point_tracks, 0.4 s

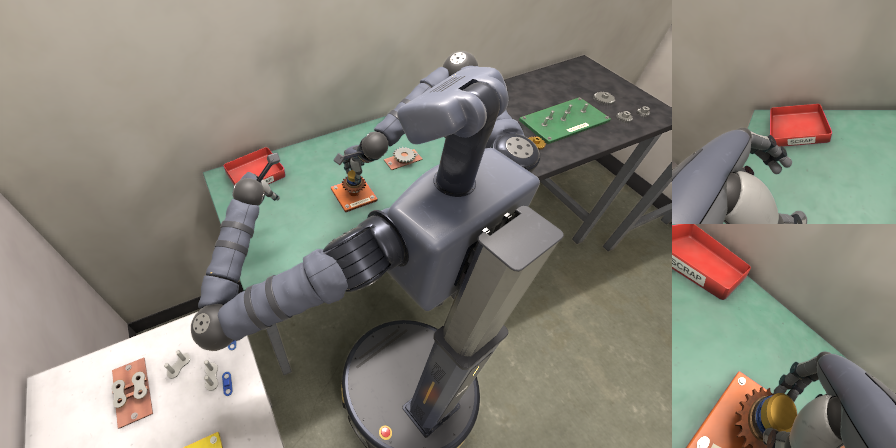R 58 -161 1327, 3 63 77, -41 -70 59, 34, tips 16 22 124, 24 70 125, 6 71 125, -9 41 58, -21 41 52. L -196 -94 1182, 39 23 89, 72 53 -45, 50, tips 15 -15 124, 24 -79 126, 7 -80 125, -10 -40 66, -21 -39 60. Base. Camera 1031, -3 -63 -78
0: (352.7, 144.8, 1.234)
1: (356.4, 178.9, 1.311)
2: (349.2, 168.4, 1.343)
3: (0.016, 0.022, 0.124)
4: (0.024, 0.070, 0.125)
5: (0.006, 0.071, 0.125)
6: (-0.009, 0.041, 0.058)
7: (-0.021, 0.041, 0.052)
10: (242.8, 176.8, 1.075)
11: (275.2, 196.5, 1.166)
12: (259.8, 184.7, 1.197)
13: (0.015, -0.015, 0.124)
14: (0.024, -0.079, 0.126)
15: (0.007, -0.080, 0.125)
16: (-0.010, -0.040, 0.066)
17: (-0.021, -0.039, 0.060)
base: (0.000, 0.000, 0.000)

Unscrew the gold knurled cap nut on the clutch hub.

0: (352.7, 144.6, 1.235)
1: (358.7, 174.5, 1.324)
2: (347.1, 172.2, 1.333)
3: (0.017, 0.049, 0.116)
4: (0.022, 0.057, 0.122)
5: (0.006, 0.059, 0.121)
6: (-0.010, 0.042, 0.056)
7: (-0.021, 0.041, 0.051)
10: (242.8, 176.7, 1.075)
11: (275.2, 196.4, 1.166)
12: (259.7, 184.6, 1.198)
13: (0.015, -0.014, 0.124)
15: (0.007, -0.079, 0.125)
base: (0.000, 0.000, -0.001)
